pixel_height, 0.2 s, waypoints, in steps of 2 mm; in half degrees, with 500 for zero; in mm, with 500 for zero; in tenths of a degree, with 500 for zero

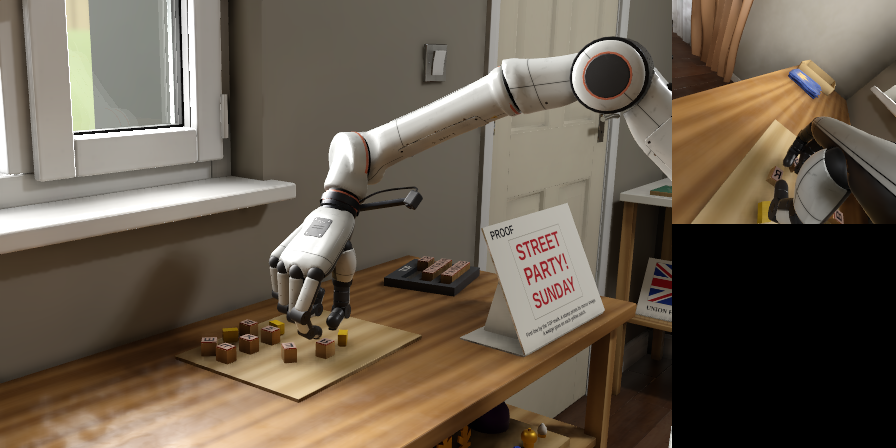R -15 430 1165, 1 100 0, -55 1 -84, 12, tips 24 43 155, 24 90 157, 9 62 105, -14 57 94, -30 55 85. Base. Camera 1218, 0 21 98, 100 -1 0

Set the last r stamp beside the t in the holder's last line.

R322343387500500500499t500500500i500500500m500500500r500500500l500500499 B500500500
